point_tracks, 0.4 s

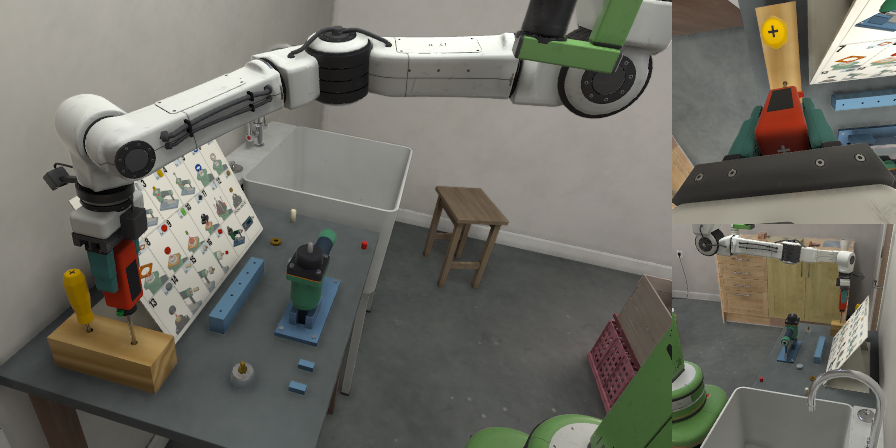R -329 72 647, -15 84 52, 17 -49 85, 46. Base. Camera 657, 11 -85 -52
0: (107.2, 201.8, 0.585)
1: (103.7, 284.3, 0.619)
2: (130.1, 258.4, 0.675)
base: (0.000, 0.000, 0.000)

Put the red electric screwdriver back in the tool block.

0: (111.5, 225.2, 0.605)
1: (111.9, 300.4, 0.646)
2: (130.8, 280.4, 0.688)
